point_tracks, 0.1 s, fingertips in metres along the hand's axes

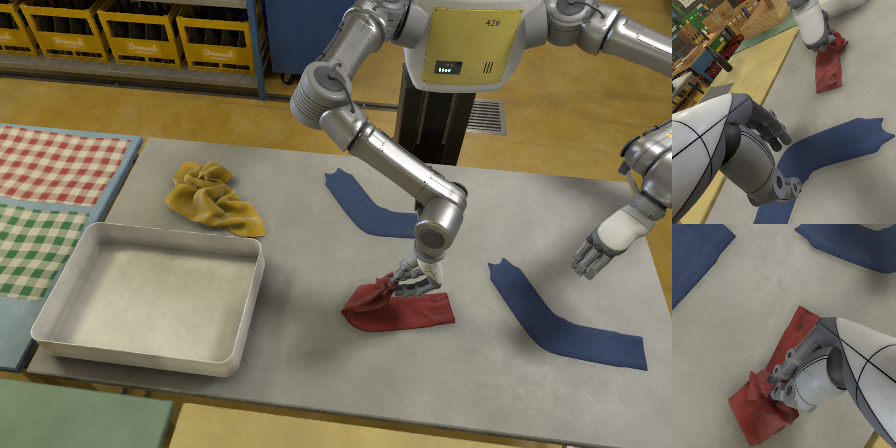R 141 131 1143, -66 45 60, 75 43 50, 0, tips 17 40 135, 27 52 135, 4 51 136, -12 51 132. L 541 76 1080, -1 61 79, 81 -46 37, 44, tips 14 -21 134, 25 -81 135, 7 -81 135, -11 -81 131. Base. Camera 1065, 1 -62 -79
0: (438.7, 258.9, 1.071)
1: (394.1, 279.1, 1.138)
2: (400.3, 282.4, 1.148)
3 thumb: (0.017, 0.040, 0.135)
4 index: (0.027, 0.052, 0.135)
5 middle: (0.004, 0.051, 0.136)
6 ring: (-0.012, 0.051, 0.132)
10: (613.2, 224.0, 0.985)
11: (597.4, 251.2, 1.092)
12: (578.6, 265.7, 1.068)
13 thumb: (0.014, -0.021, 0.134)
14 index: (0.025, -0.081, 0.135)
15 middle: (0.007, -0.081, 0.135)
16 ring: (-0.011, -0.081, 0.131)
base: (0.000, 0.000, 0.000)

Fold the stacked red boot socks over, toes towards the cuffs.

0: (453.1, 269.0, 1.093)
1: (406.6, 289.8, 1.149)
2: (411.9, 292.7, 1.161)
3 thumb: (0.021, 0.078, 0.117)
4 index: (0.019, 0.033, 0.126)
5 middle: (0.005, 0.040, 0.129)
6 ring: (-0.012, 0.052, 0.132)
10: (613.3, 223.7, 0.985)
11: (597.6, 251.0, 1.092)
12: (578.6, 265.5, 1.068)
13 thumb: (0.013, -0.021, 0.134)
